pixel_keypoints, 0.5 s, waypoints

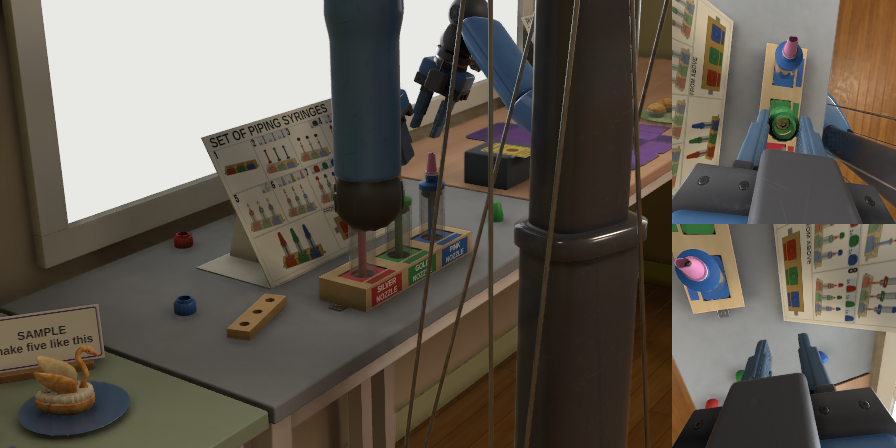R 170 -185 1980, -32 87 39, -80 -46 38, 34. L 102 -122 1786, 31 73 61, 76 19 -62, 34. Base. Camera 1554, -3 -94 -33

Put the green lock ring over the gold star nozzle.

R611265500 L539319501569406502549400499 B500500500
